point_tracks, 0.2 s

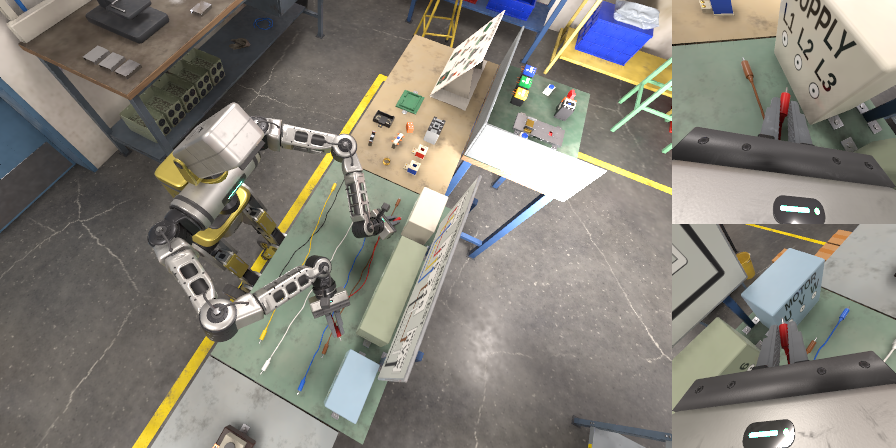R 5 319 942, 27 95 18, -93 30 -20, 13. L 233 -14 1253, 67 -15 73, 54 77 -34, 12. Base. Camera 1154, 5 -43 -90
0: (325.7, 293.6, 0.920)
1: (341.7, 328.1, 0.946)
2: (331.5, 332.1, 0.939)
10: (376.4, 224.0, 1.166)
11: (396.3, 222.6, 1.248)
12: (391.4, 216.3, 1.259)
base: (0.000, 0.000, 0.000)

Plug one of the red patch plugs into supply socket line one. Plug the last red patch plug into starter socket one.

0: (328.6, 276.6, 0.929)
1: (345.8, 310.1, 0.956)
2: (339.9, 313.2, 0.951)
10: (375.2, 216.3, 1.169)
11: (395.9, 217.3, 1.248)
12: (393.5, 213.1, 1.255)
base: (0.000, 0.000, -0.001)
